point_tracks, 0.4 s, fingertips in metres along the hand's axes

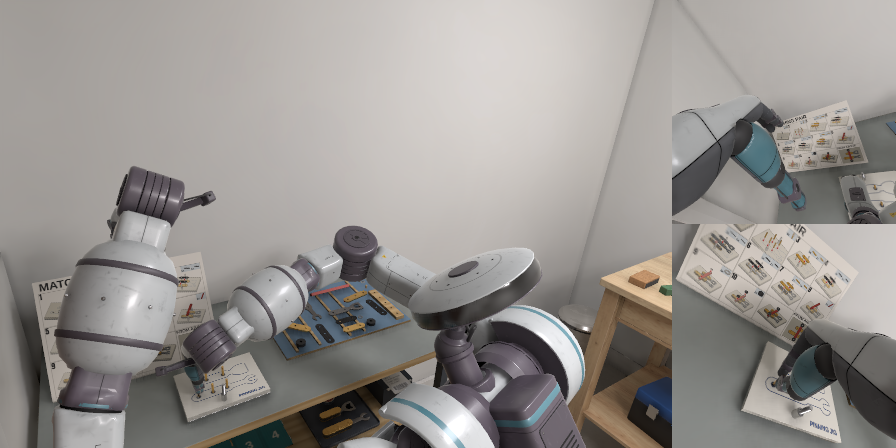R -342 394 1117, -7 87 48, -40 -47 79, 0, tips 21 45 153, 25 66 155, 9 55 79. L -381 70 895, -14 79 60, 70 51 -51, 119, tips 22 14 152, 30 -130 154, 6 -130 154. Base. Camera 884, 3 -92 -40
0: (193.2, 346.0, 1.060)
1: (197.6, 385.1, 1.109)
2: (196.3, 379.1, 1.125)
3 thumb: (0.021, 0.045, 0.153)
4 index: (0.025, 0.066, 0.155)
5 middle: (0.009, 0.055, 0.079)
10: (135.7, 209.1, 0.824)
11: (160.5, 278.0, 0.860)
12: (126.6, 239.6, 0.930)
13 thumb: (0.022, 0.014, 0.152)
14 index: (0.030, -0.130, 0.154)
15 middle: (0.006, -0.130, 0.154)
base: (0.000, 0.000, 0.000)

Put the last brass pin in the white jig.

0: (193.5, 347.2, 1.062)
1: (197.9, 386.2, 1.111)
2: (196.6, 380.2, 1.127)
3 thumb: (0.023, 0.059, 0.149)
4 index: (0.027, 0.053, 0.150)
10: (135.6, 209.1, 0.824)
11: (160.4, 278.0, 0.860)
12: (126.6, 239.6, 0.931)
